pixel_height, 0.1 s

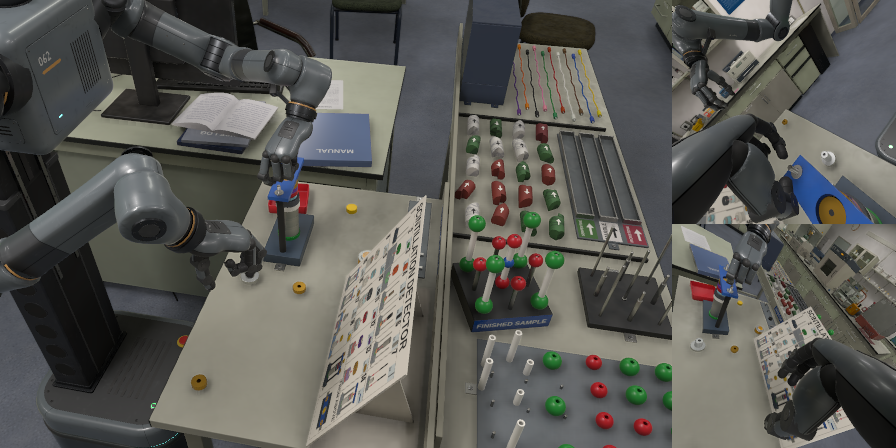R -163 671 646, 0 100 0, 82 0 57, 49, tips 16 14 124, 26 79 125, 6 79 125, -13 41 66. L -105 729 976, 1 100 -7, 46 6 88, 13, tips 17 -24 107, 25 -64 109, 6 -44 65, -13 -42 59. Base. Camera 958, 1 66 75, 100 -2 0

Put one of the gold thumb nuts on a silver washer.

R220293242500484500497t500501500i500499500m500499500r500500500 L284163252501484500498t500498500i500498500m500500505r500501506 B500500500
